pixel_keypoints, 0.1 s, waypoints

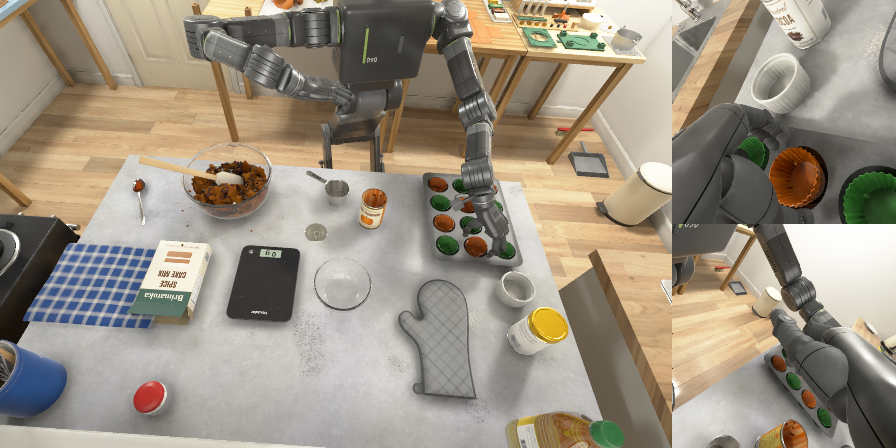R -24 -294 893, 20 49 85, 91 -41 2, 0, tips 64 96 80, 23 81 105, 5 84 111, -13 78 106, -32 68 91. L 413 56 971, -4 57 82, -67 -63 40, 69, tips 15 -5 124, 24 -88 125, 7 -89 126, -10 -40 66, -21 -40 59. Base. Camera 865, 4 -57 -82

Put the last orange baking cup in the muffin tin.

R479276500487337500494332500t500500500i500500500m500500500r500500500l500500500 L657493506627514506652544505t500500500i500500500m500500500r500500500l499500500 B500500500
